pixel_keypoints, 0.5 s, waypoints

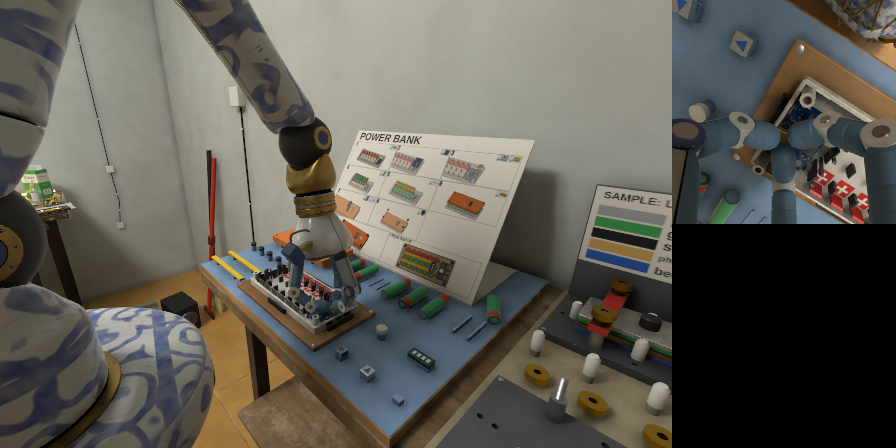R -5 130 497, 15 97 17, -64 -3 77, 7, tips 0 -12 132, 11 6 133, -10 5 133. Base. Camera 1184, -1 -94 -33

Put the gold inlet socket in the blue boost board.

R484518511501632516492628504t500502499i496498498m504498498 B500500500
